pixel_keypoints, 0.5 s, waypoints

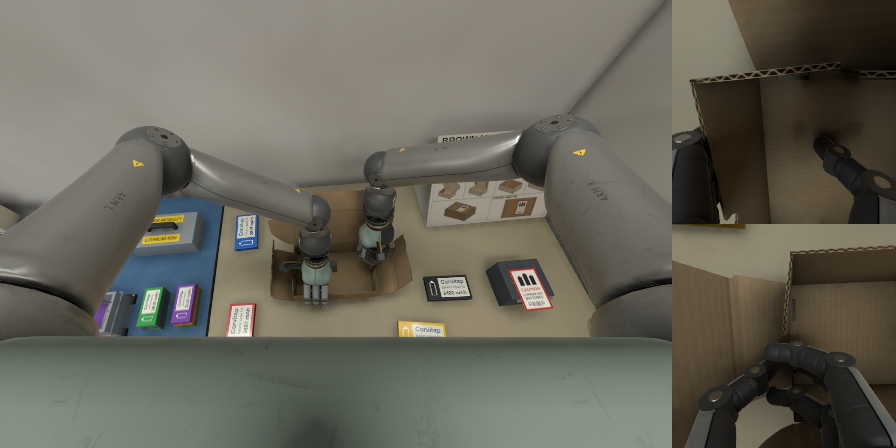R 113 97 801, 6 68 73, -99 11 -2, 13, tips 0 -14 145, 23 -8 133, 0 17 146, -23 -11 131. L -52 185 802, -2 65 76, 4 -76 65, 60, tips 0 39 143, 23 -41 147, 0 -39 147, -23 -38 147. Base. Head 0 60. Camera 813, 0 -50 -87

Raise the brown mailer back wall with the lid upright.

R541514504546554501532557500t500500500i500500500m500501500r500505505 L480560513482575513480615505t500504501i500507500m500504500r500500500 B500500500
